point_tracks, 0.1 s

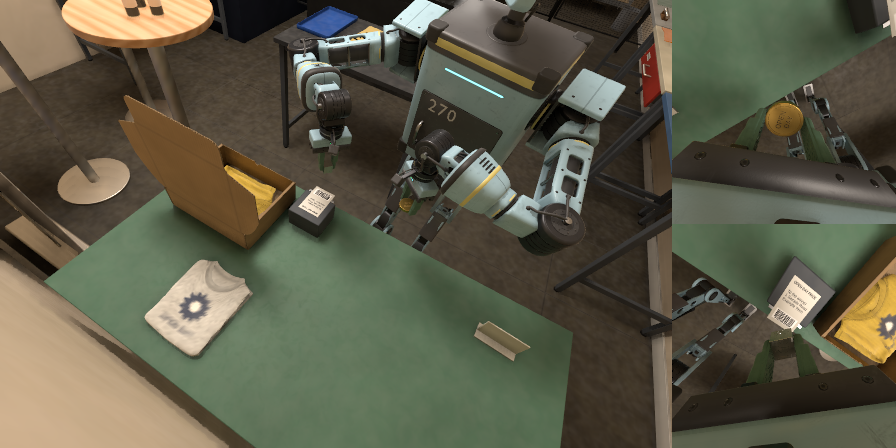R -28 -181 962, -11 58 81, -95 19 -26, 27. L 212 -59 913, -10 58 81, -26 -80 54, 49. Base. Camera 900, 10 -58 -81
0: (329.9, 132.0, 0.865)
1: (333.3, 162.8, 0.968)
2: (318.6, 164.9, 0.956)
10: (421.3, 173.5, 0.816)
11: (403.4, 193.8, 0.932)
12: (412.6, 211.9, 0.894)
base: (0.000, 0.000, 0.000)

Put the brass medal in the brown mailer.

0: (328.9, 132.2, 0.865)
1: (331.0, 163.2, 0.967)
2: (319.4, 164.8, 0.957)
10: (420.4, 173.3, 0.816)
11: (403.2, 194.7, 0.929)
12: (411.3, 210.7, 0.896)
base: (0.013, -0.016, -0.005)
